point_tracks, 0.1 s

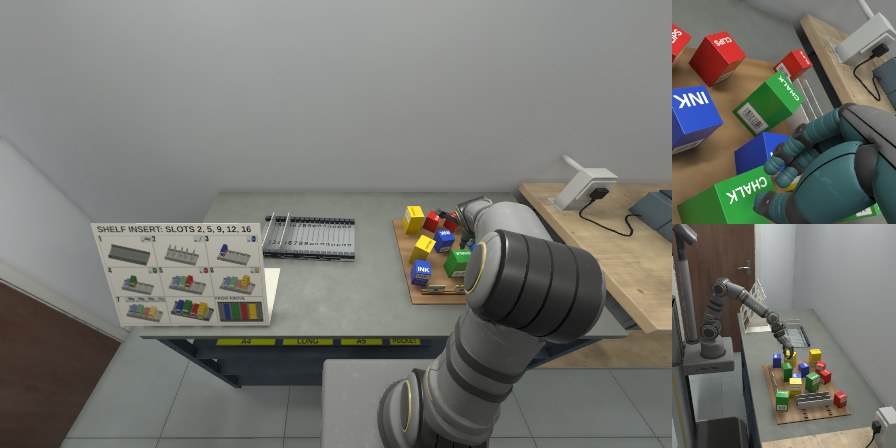R 382 60 688, -1 70 72, 84 -39 38, 13, tips 12 27 104, 20 52 105, 5 52 105. Base. Head 0 46. Camera 682, 0 -70 -72
0: (483.5, 213.7, 0.601)
1: (461.1, 245.6, 0.681)
2: (468.1, 240.9, 0.694)
3: (0.012, 0.027, 0.104)
4: (0.020, 0.052, 0.105)
5: (0.005, 0.052, 0.105)
base: (0.000, 0.000, 0.000)
head: (0.000, 0.801)

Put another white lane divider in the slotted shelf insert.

0: (483.9, 213.9, 0.601)
1: (461.3, 245.7, 0.681)
2: (468.4, 241.0, 0.694)
3: (0.012, 0.027, 0.105)
base: (-0.004, -0.056, -0.001)
